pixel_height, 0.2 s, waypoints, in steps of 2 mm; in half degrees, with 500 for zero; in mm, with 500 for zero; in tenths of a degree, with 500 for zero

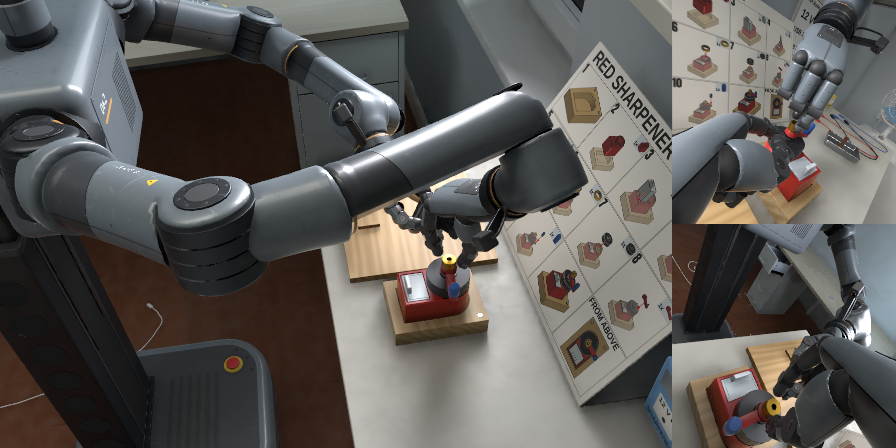R 107 685 616, 1 100 1, -66 0 75, 10, tips 17 28 124, 25 64 125, 6 44 75, -13 40 67. L 35 722 676, -26 47 -84, -95 0 30, 0, tips 35 -77 94, 29 -110 121, 6 -40 65, -13 -37 60. Base. Camera 1690, -5 71 70, 100 7 0

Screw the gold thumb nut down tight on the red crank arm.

R449252501498446500500t500500500i500500500m500500499r500500500 L394238484t500500500i500500501m500500500r500500500 B500500500
